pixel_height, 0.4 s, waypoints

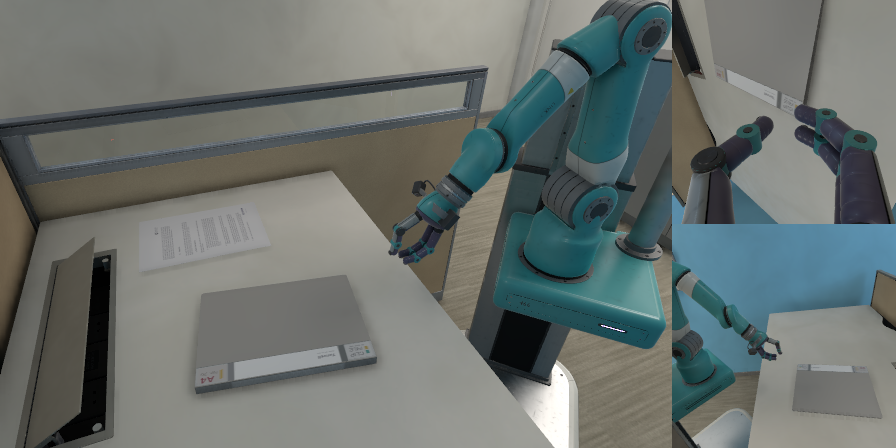R 121 497 626, -60 77 -21, 73 63 26, 16, tips 0 -16 122, 10 15 123, -10 15 123. Camera 657, 1 57 82, 100 -1 0

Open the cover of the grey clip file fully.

R390313080500554506501t500500500i500500500m500500500
